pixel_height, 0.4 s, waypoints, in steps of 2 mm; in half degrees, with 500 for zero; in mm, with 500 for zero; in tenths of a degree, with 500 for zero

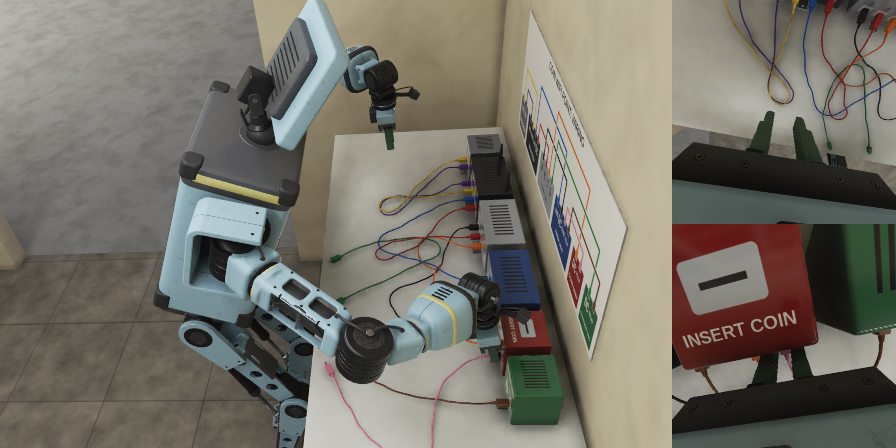R 253 1213 921, 22 97 -2, -6 -1 -100, 18. L 60 1018 1534, 8 100 -1, -5 0 -100, 28. Base. Camera 2042, -6 65 76, 100 9 0

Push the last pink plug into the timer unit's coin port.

R493351416500500500510 B500500500
